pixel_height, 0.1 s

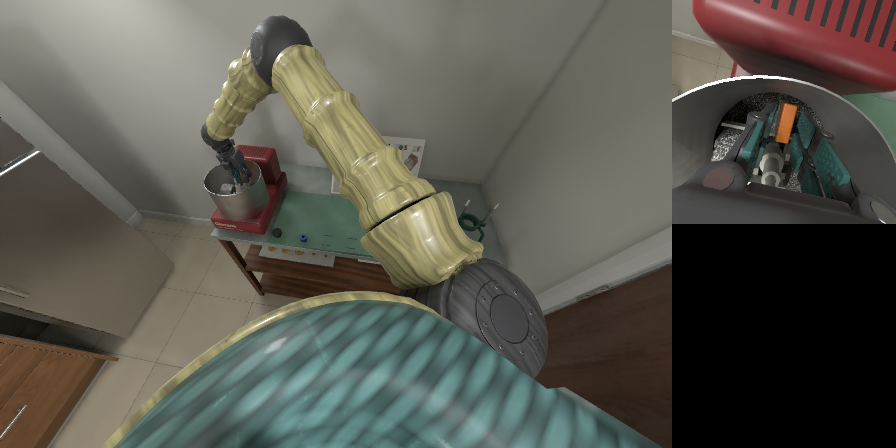R -410 650 775, 5 98 22, 98 -1 -18, 30. Base. Head -39 52. Camera 841, 0 79 61, 100 0 0

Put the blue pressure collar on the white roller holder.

R239168227500500500500 B500500500
